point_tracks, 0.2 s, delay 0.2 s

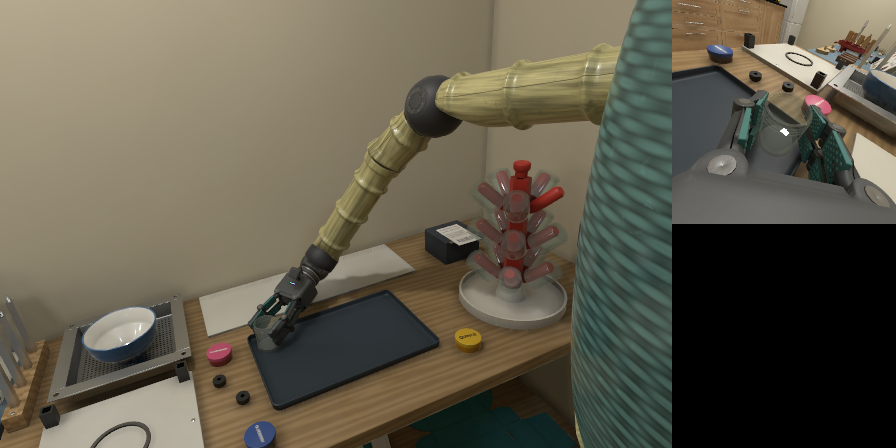R -158 242 1005, -53 67 -52, -80 -18 57, 51. Camera 673, -9 -90 -42
0: (296.2, 289.1, 1.068)
1: (277.4, 333.3, 0.985)
2: (255.6, 323.5, 1.026)

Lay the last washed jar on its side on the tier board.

0: (295.1, 278.3, 1.055)
1: (274.3, 322.2, 0.978)
2: (255.7, 313.9, 1.014)
